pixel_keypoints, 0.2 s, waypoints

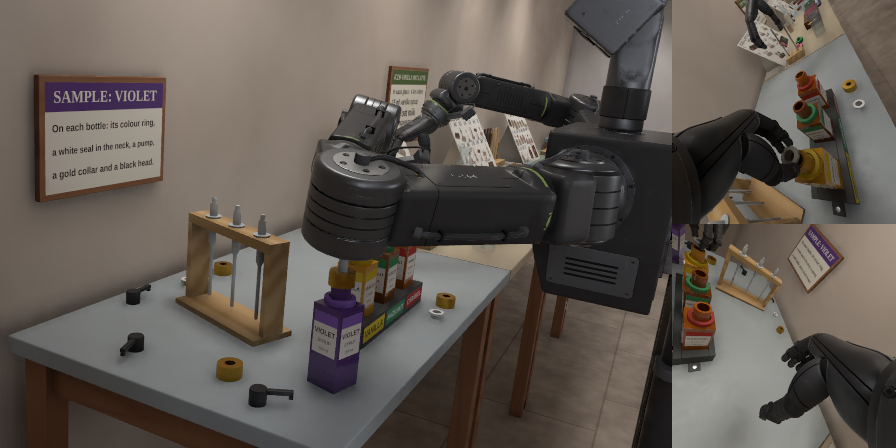R 147 -113 1421, -10 97 24, -96 -3 -27, 63, tips 12 2 105, 17 77 105, 3 77 106, -10 78 102, -23 75 92. L 41 5 1097, -9 97 24, 8 24 -97, 21, tips 13 -22 104, 20 -56 105, 5 -56 105, -8 -35 49, -18 -34 44. Base. Camera 1249, 9 -97 -24

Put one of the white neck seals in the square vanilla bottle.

R576331500587419499552416500i500500500m500500500r500499500l499503499 L532397501525510507523505494t501494499i499503499m500503499r500501501l500500500 B500500500
